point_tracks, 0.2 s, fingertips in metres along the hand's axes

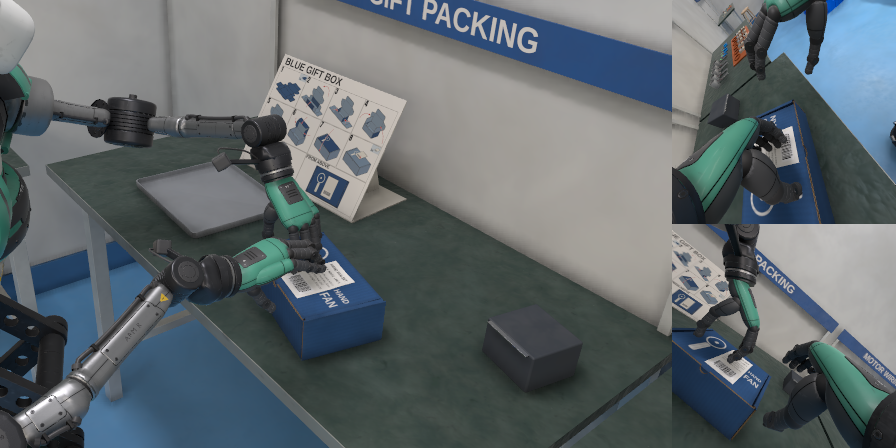R -73 92 1139, 43 51 75, 64 -75 15, 79, tips 15 0 124, 21 94 125, 4 94 125, -13 94 122, -27 94 107. L -95 55 1289, -15 82 55, -66 -50 56, 63, tips 15 -7 124, 21 -86 125, 6 -85 127, -12 -87 122, -28 -88 109. Base. Camera 817, 6 -87 -49
0: (249.4, 244.5, 1.049)
1: (267.8, 305.9, 1.131)
2: (308.9, 257.7, 1.146)
3 thumb: (0.015, 0.000, 0.124)
4 index: (0.021, 0.094, 0.125)
5 middle: (0.004, 0.094, 0.125)
6 ring: (-0.013, 0.094, 0.122)
7 little: (-0.027, 0.094, 0.107)
10: (289.3, 197.2, 1.223)
11: (267.3, 241.6, 1.313)
12: (296.3, 266.0, 1.266)
13 thumb: (0.015, -0.007, 0.124)
14 index: (0.021, -0.086, 0.125)
15 middle: (0.006, -0.085, 0.127)
16 ring: (-0.012, -0.087, 0.122)
17 little: (-0.028, -0.088, 0.109)
base: (0.000, 0.000, 0.000)

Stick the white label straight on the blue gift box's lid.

0: (248.8, 244.6, 1.049)
1: (267.4, 305.8, 1.131)
2: (308.4, 257.8, 1.146)
7 little: (-0.027, 0.096, 0.107)
10: (281.1, 171.8, 1.230)
11: (259.6, 219.0, 1.317)
12: (289.7, 241.1, 1.272)
15 middle: (0.005, -0.085, 0.126)
